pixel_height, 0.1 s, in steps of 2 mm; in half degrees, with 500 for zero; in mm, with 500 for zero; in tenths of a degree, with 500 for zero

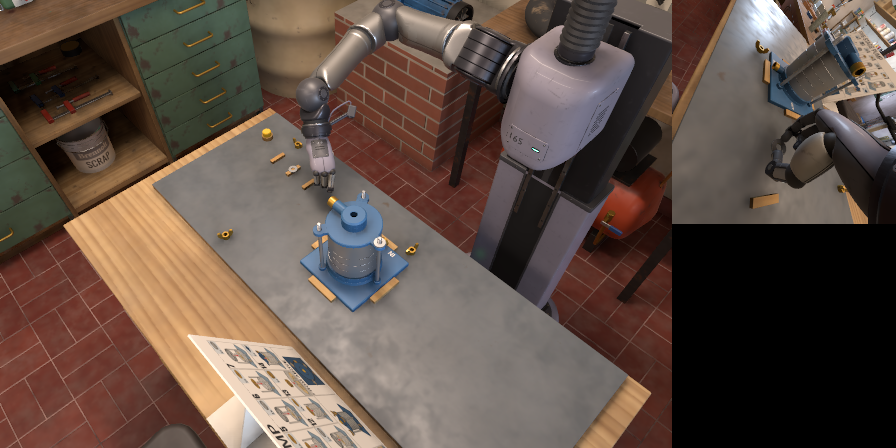R -42 840 782, 0 100 0, 14 0 -99, 9, tips 14 24 91, 15 52 92, 5 38 54, -9 36 48. Base. Camera 1755, -2 78 62, 100 3 0

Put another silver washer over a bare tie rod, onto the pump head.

R332173486500478500491t500503498i500496498m500500500r500500500 B500500500
